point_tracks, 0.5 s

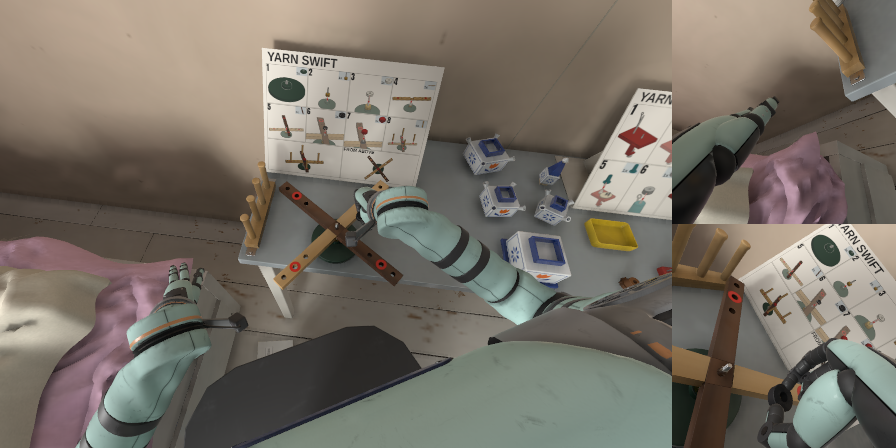R 55 -14 646, -4 46 89, -26 -86 44, 10, tips 14 23 90, 15 54 92, 5 37 55. L -259 154 543, -16 55 82, 49 77 -42, 23, tips 47 -87 63, 23 -120 82, 4 -126 89. Base. Camera 671, 4 -49 -87
0: (368.3, 184.2, 0.540)
1: (362.8, 222.3, 0.640)
2: (358.6, 210.6, 0.653)
3: (0.014, 0.023, 0.090)
4: (0.015, 0.054, 0.092)
5: (0.005, 0.037, 0.055)
10: (173.2, 282.7, 0.445)
11: (195.3, 318.9, 0.534)
12: (188.5, 297.7, 0.552)
13: (0.047, -0.087, 0.063)
14: (0.023, -0.120, 0.082)
15: (0.004, -0.126, 0.089)
base: (0.000, 0.000, 0.000)

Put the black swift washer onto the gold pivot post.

0: (339.2, 189.2, 0.556)
1: (337.6, 223.7, 0.658)
2: (334.4, 216.1, 0.667)
3: (0.014, 0.025, 0.089)
4: (0.016, 0.050, 0.090)
5: (0.005, 0.038, 0.055)
10: (173.2, 282.7, 0.445)
11: (195.4, 319.0, 0.534)
12: (188.5, 297.6, 0.552)
14: (0.023, -0.121, 0.081)
15: (0.004, -0.129, 0.085)
